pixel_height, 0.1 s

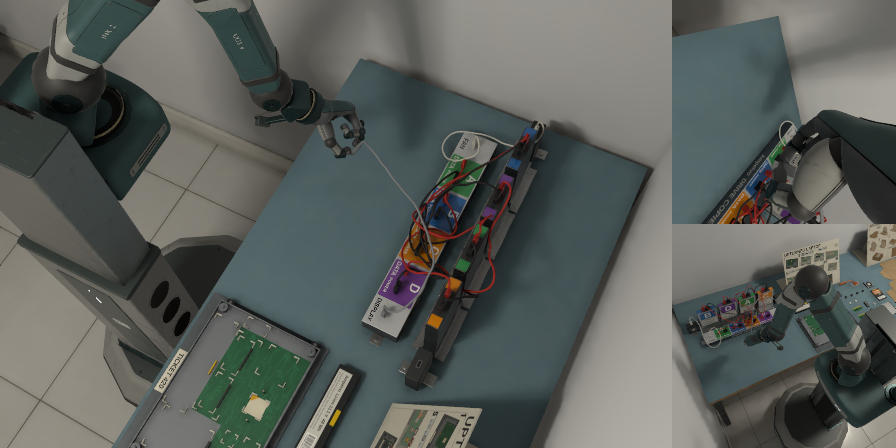R -55 1263 785, 40 75 -52, 56 25 79, 4, tips 18 33 107, 18 59 109, 6 45 62. Base. Camera 1431, -7 89 45, 100 7 0

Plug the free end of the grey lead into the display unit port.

R348163153499504512496t500506497i501494497m500500500 B500500500
